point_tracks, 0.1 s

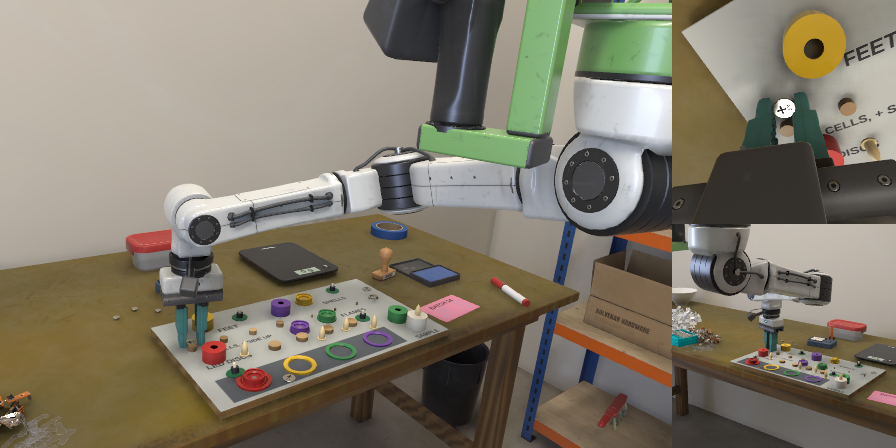R -246 192 907, -8 95 29, 92 -5 40, 19. Camera 1234, 7 -95 -29
0: (190.4, 270.5, 0.872)
1: (178.5, 337.4, 0.900)
2: (202.1, 334.5, 0.915)

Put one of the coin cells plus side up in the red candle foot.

0: (190.2, 269.0, 0.872)
1: (179.6, 335.9, 0.900)
2: (200.9, 333.2, 0.914)
